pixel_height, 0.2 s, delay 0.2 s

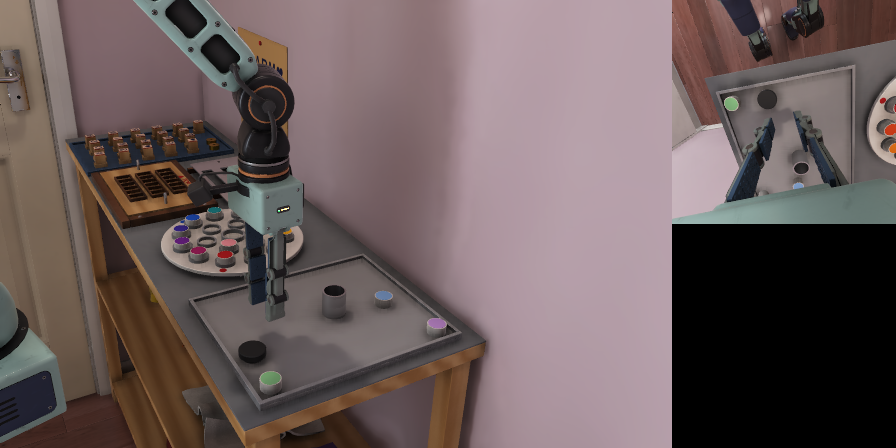R -83 489 767, -1 100 1, -57 -1 82, 36. Camera 568, 1 44 90, 100 -3 0

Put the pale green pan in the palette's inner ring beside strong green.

R269342066499500500500
